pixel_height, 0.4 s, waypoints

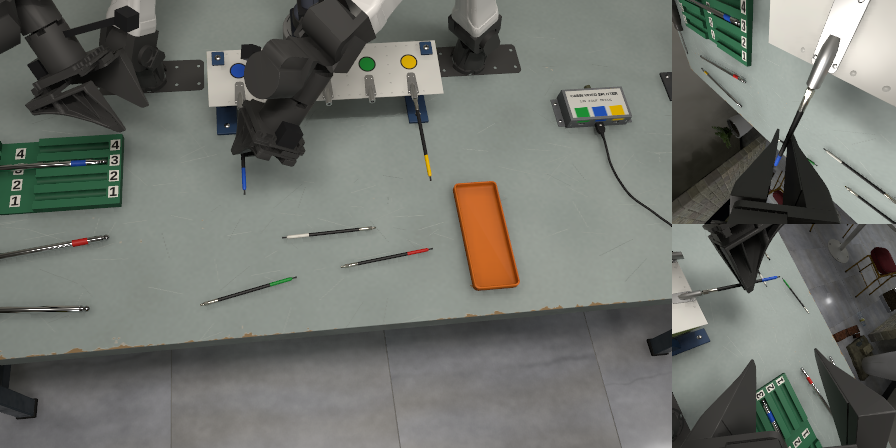R -253 747 511, 43 75 -50, -19 -47 -86, 75. L -103 819 500, -50 77 -40, 81 58 12, 13. Camera 940, 5 91 42, 100 -5 0

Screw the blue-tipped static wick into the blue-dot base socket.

R129111193500500500500 L230154101499502503499
